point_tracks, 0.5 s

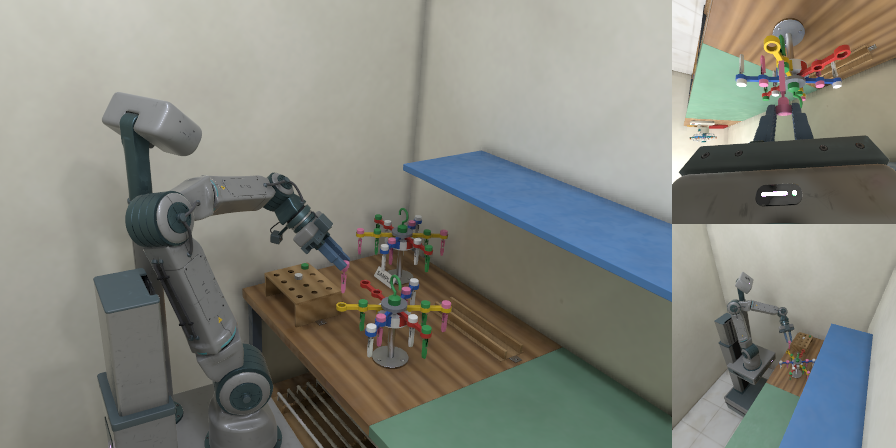R 14 86 1483, 69 71 11, 26 -38 89, 21. Base. Camera 934, 3 -91 -40
0: (305.0, 223.4, 1.470)
1: (339.0, 264.3, 1.465)
2: (343.4, 256.6, 1.501)
base: (0.000, 0.000, 0.000)

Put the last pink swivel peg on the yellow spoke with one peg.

0: (302.2, 232.8, 1.469)
1: (338.0, 271.2, 1.471)
2: (340.3, 267.2, 1.489)
